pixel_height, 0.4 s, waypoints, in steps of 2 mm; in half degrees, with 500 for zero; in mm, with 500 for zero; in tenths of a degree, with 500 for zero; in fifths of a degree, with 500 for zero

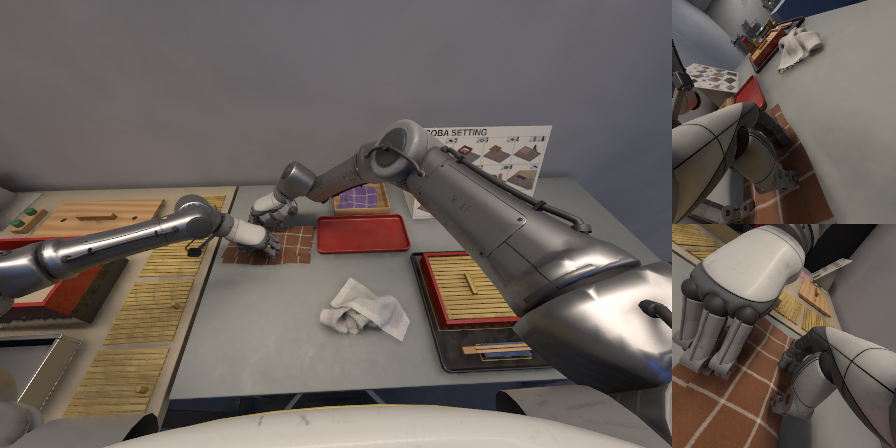R -224 615 489, -4 100 -4, -100 -4 1, 43, tips 14 21 134, 25 80 135, 6 80 135, -11 80 132. L -227 615 388, 2 99 14, -100 1 2, 42, tips 14 -21 134, 24 -80 136, 7 -80 135, -11 -80 131. Base. Head -3 50. Camera 1452, 0 77 64, 100 0 0

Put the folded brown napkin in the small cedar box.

R268229417500500500498t500502500i500500500m500500500r500500500 L261254417t500500500i501500500m500500500r500500500 B500500500 E500500
